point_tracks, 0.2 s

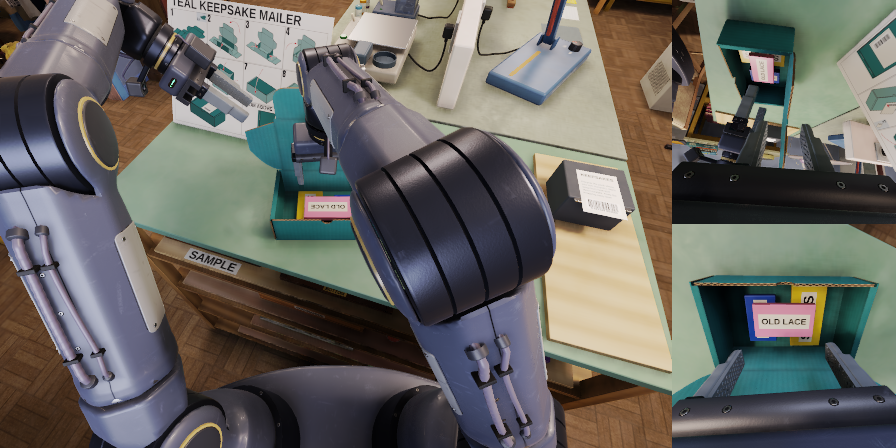R -15 -93 625, -2 45 89, -99 8 -7, 94. L -164 -207 572, 71 42 57, -1 -80 60, 37. Base. Head 0 54. Camera 577, 0 -58 -81
0: (327.2, 130.1, 0.518)
1: (356.4, 172.3, 0.629)
2: (297.3, 176.3, 0.622)
10: (173.6, 56.7, 0.505)
11: (243.9, 96.1, 0.590)
12: (238.5, 114.9, 0.555)
base: (0.000, 0.000, 0.000)
head: (0.000, 0.950)

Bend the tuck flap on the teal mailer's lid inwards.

0: (332.8, 117.1, 0.504)
1: (354.8, 159.5, 0.620)
2: (302.3, 168.8, 0.602)
10: (173.8, 56.6, 0.505)
11: (244.0, 96.0, 0.590)
12: (238.6, 114.9, 0.555)
